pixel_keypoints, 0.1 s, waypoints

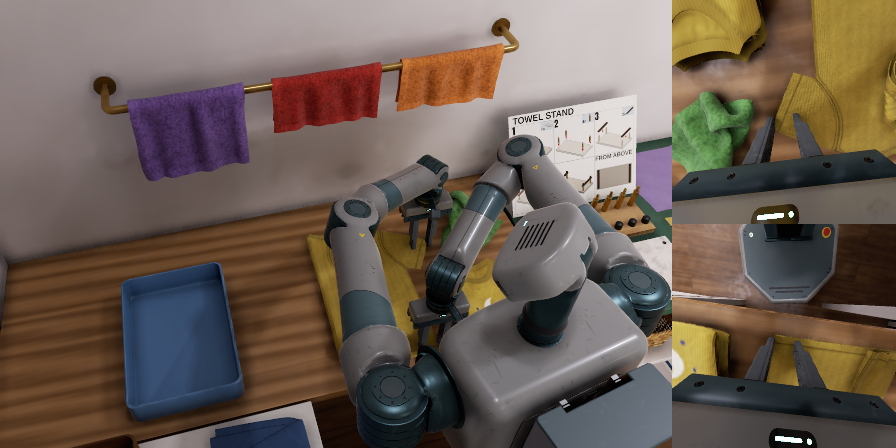R 228 287 1489, 0 68 73, -97 19 -18, 36. L 233 50 1710, 0 69 73, -97 19 -17, 34. Base. Camera 2099, 0 -68 -73

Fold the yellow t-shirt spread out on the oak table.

R598635500601674499582680500 L586481501574530501589525500 B501500500
